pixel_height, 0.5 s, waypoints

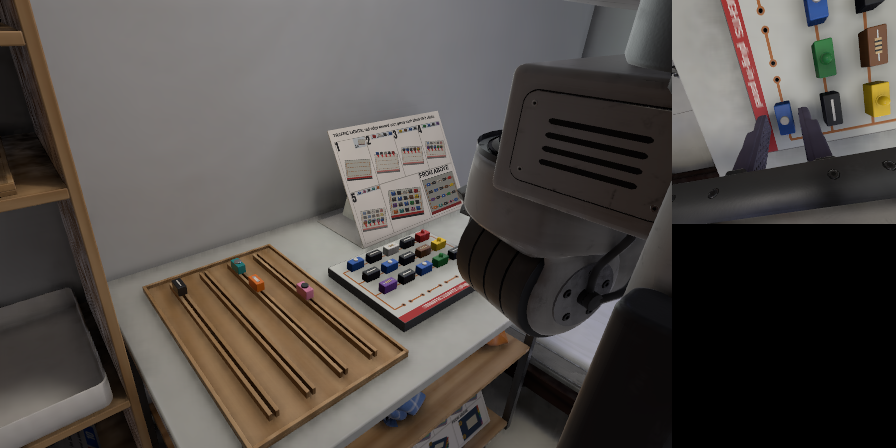R 316 460 786, -16 98 -12, -62 0 79, 32. Base. Camera 522, 1 45 89, 100 -2 0

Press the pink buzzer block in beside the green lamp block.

R452239102500471500500 B500500500
